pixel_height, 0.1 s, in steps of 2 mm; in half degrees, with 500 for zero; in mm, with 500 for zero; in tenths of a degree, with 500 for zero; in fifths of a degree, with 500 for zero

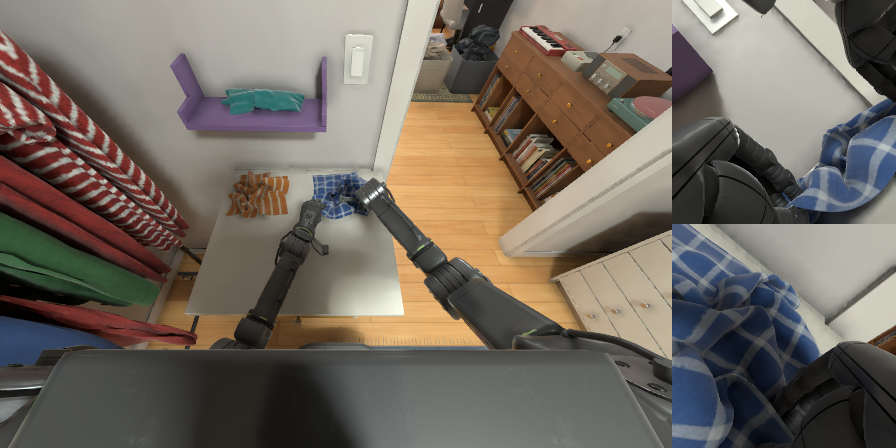R 108 634 485, 0 100 0, 18 0 98, 15, tips 12 23 105, 18 52 105, 3 50 105, -10 50 102, -24 51 92. L -39 618 452, 18 72 67, -19 69 -69, 2, tips 13 -31 105, 18 -46 106, 3 -46 105, -10 -46 102, -23 -50 92. Base. Head 0 57. Camera 1467, 2 84 54, 100 -2 0

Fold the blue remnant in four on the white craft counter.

R362204415500500500489t501507499i500495500m500495500r500495500l500495500 L320209425500500500498t500495500i500506500m500505500r500505500l500506499 B500500500
